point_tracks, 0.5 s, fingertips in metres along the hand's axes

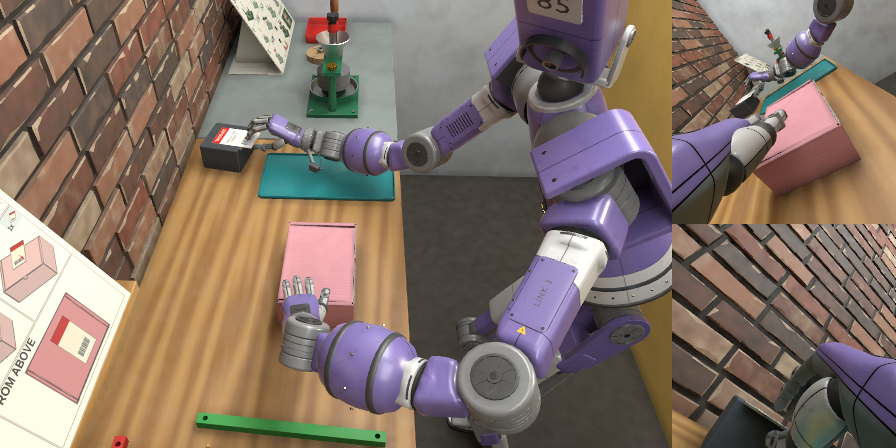R -222 -226 1543, -83 22 50, -49 -71 -50, 23, tips 15 27 124, 21 64 125, 4 66 125, -13 65 121. L -52 204 1072, -2 57 82, 14 81 -56, 29, tips 55 -104 74, 27 -143 96, 4 -153 102, -18 -145 97. Base. Camera 1752, -1 -73 -69
0: (288.3, 126.0, 1.483)
1: (257.7, 145.8, 1.554)
2: (248.8, 133.6, 1.533)
3 thumb: (0.015, 0.027, 0.124)
4 index: (0.021, 0.064, 0.125)
5 middle: (0.004, 0.066, 0.125)
6 ring: (-0.013, 0.065, 0.121)
10: (306.1, 301.8, 0.973)
11: (309.1, 343.2, 1.058)
12: (306.0, 319.0, 1.085)
13 thumb: (0.055, -0.104, 0.074)
14 index: (0.027, -0.143, 0.096)
15 middle: (0.004, -0.153, 0.102)
16 ring: (-0.018, -0.145, 0.097)
base: (0.000, 0.000, 0.000)

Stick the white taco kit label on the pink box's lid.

0: (287.6, 125.9, 1.483)
1: (255.4, 143.4, 1.550)
2: (249.9, 135.8, 1.537)
3 thumb: (0.015, 0.035, 0.124)
4 index: (0.021, 0.053, 0.126)
5 middle: (0.004, 0.058, 0.125)
6 ring: (-0.013, 0.055, 0.121)
10: (306.1, 301.9, 0.973)
11: (309.0, 343.3, 1.058)
12: (306.0, 319.0, 1.086)
15 middle: (0.004, -0.154, 0.101)
16 ring: (-0.018, -0.144, 0.097)
